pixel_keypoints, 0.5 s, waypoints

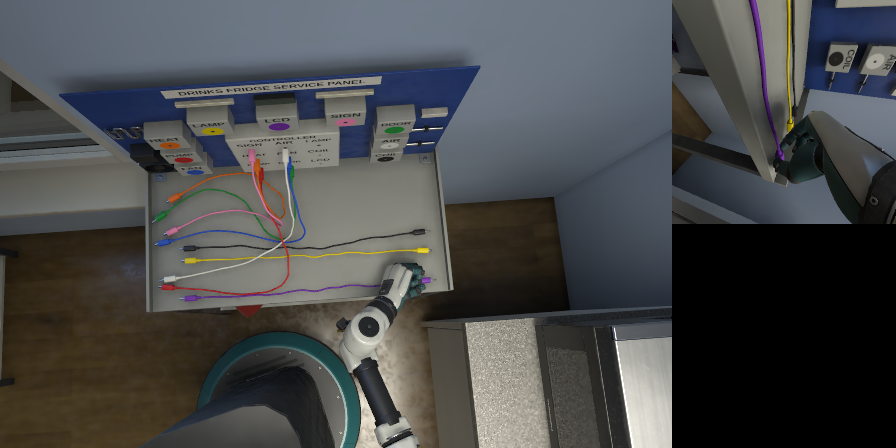R 193 131 1255, 79 4 61, -8 -98 16, 5, tips 14 33 124, 15 63 126, 6 44 74, -10 40 66, -22 39 59. Base. Camera 1270, 0 -18 -98

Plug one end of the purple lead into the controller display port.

R542577469580572474578560473t502516495i502482494m500500497r500500497l501500497 B500500500
